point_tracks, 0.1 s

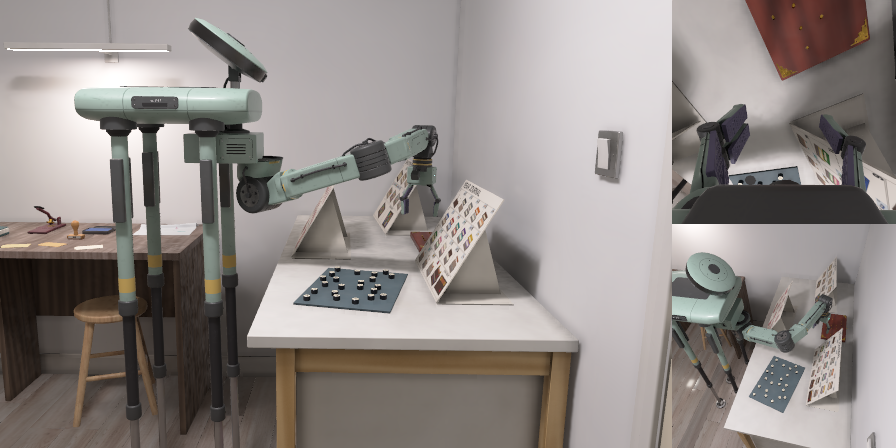R 275 -40 1899, -2 98 18, 90 10 -42, 90. Base. Camera 462, 1 -98 -19
0: (420.8, 174.1, 1.877)
1: (403.1, 209.2, 1.922)
2: (435.5, 212.1, 1.877)
base: (0.000, 0.000, 0.000)

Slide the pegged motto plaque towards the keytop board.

0: (426.7, 181.4, 1.928)
1: (409.0, 215.9, 1.966)
2: (441.8, 217.9, 1.936)
